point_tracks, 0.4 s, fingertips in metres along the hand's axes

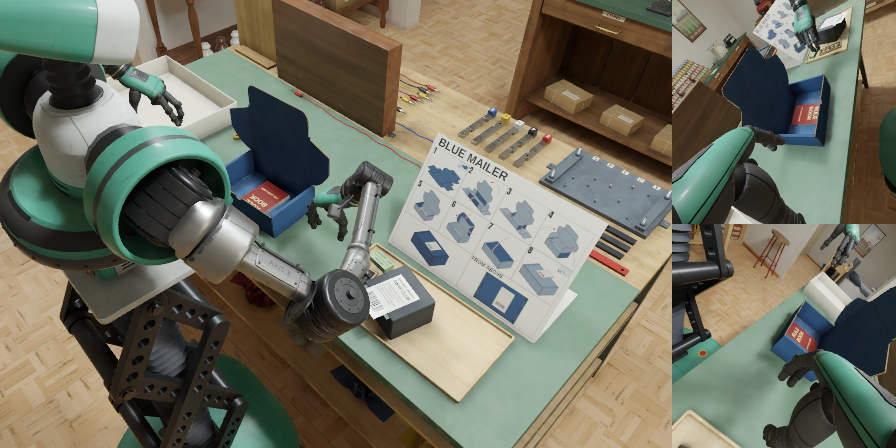R -18 12 1279, 0 71 70, -78 -44 44, 57, tips 15 11 124, 24 83 125, 6 83 125, -10 40 66, -21 39 60. L -459 -265 1406, 0 70 71, -100 -3 3, 96, tips 15 12 123, 24 -106 124, 6 -106 125, -10 -40 66, -22 -39 60. Base. Camera 1847, 0 -71 -71
0: (327.1, 188.9, 1.195)
1: (340.5, 235.6, 1.262)
2: (314.7, 220.9, 1.296)
3 thumb: (0.015, 0.011, 0.124)
4 index: (0.024, 0.083, 0.125)
5 middle: (0.006, 0.083, 0.125)
6 ring: (-0.010, 0.040, 0.066)
7 little: (-0.021, 0.039, 0.060)
10: (143.0, 76.6, 1.321)
11: (132.0, 118.2, 1.408)
12: (177.2, 119.3, 1.405)
13 thumb: (0.015, 0.012, 0.123)
14 index: (0.024, -0.106, 0.124)
15 middle: (0.006, -0.106, 0.125)
16 ring: (-0.010, -0.040, 0.066)
17 little: (-0.022, -0.039, 0.060)
base: (0.000, 0.000, 0.000)

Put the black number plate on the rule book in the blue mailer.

0: (355.2, 218.7, 1.173)
1: (367.0, 264.9, 1.240)
2: (339.8, 249.3, 1.273)
16 ring: (-0.010, -0.040, 0.067)
17 little: (-0.021, -0.039, 0.060)
